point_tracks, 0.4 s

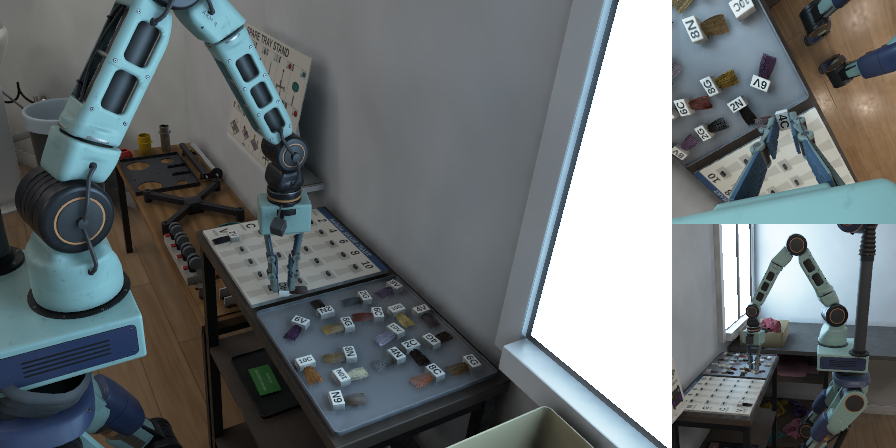R -106 112 1216, -5 87 48, -98 6 -21, 20. Base. Camera 760, 5 -87 -48
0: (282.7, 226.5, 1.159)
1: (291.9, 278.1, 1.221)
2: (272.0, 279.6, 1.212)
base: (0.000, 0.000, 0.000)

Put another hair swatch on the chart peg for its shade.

0: (278.9, 211.2, 1.210)
1: (282.1, 263.6, 1.264)
2: (274.0, 260.7, 1.272)
